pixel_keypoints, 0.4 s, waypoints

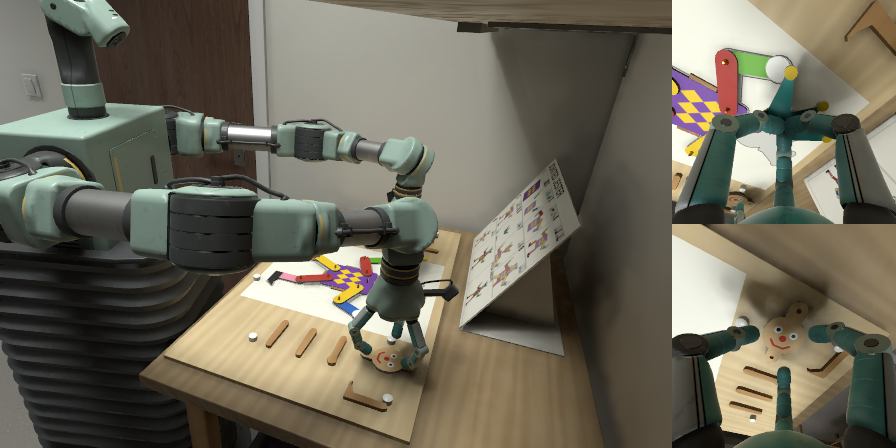R 92 214 714, -4 89 45, -41 39 -82, 61, tips 0 -38 140, 33 19 140, -34 19 140. L 153 76 984, -4 90 43, 73 -27 63, 0, tips 0 9 132, 7 -4 132, -7 -4 132. Base. Camera 547, 4 -90 -44

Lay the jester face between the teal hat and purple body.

R559598500559662500545707500t500500500i500500500m500500500 L570505437568577434562576448t500495496i491505493m509504493 B500500500
